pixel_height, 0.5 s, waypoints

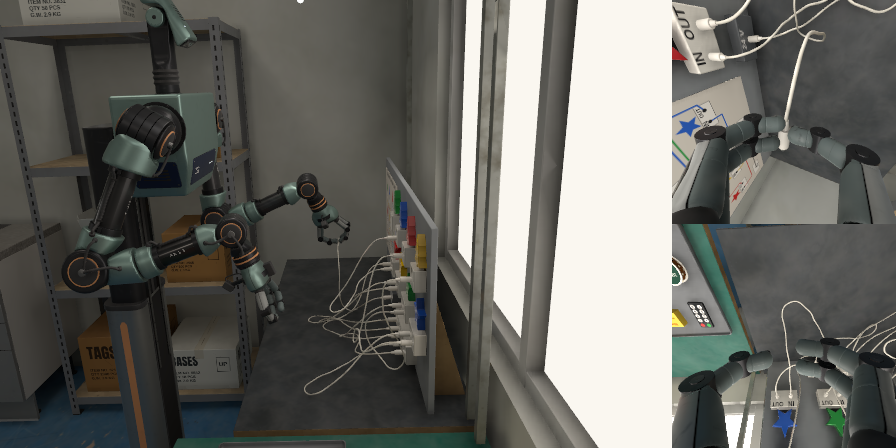R -157 521 1059, 37 93 0, 0 0 100, 22, tips 0 -20 129, 12 19 131, -12 19 131. L -4 513 1606, 42 88 20, -91 41 11, 4, tips 0 12 130, 12 -7 131, -12 -11 131. Base. Camera 740, -1 27 96, 100 3 0

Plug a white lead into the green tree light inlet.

R276316219500500500501t500500500i500500500m500500500 L350233264494581489496t500479484i500517489m500519488 B500500500
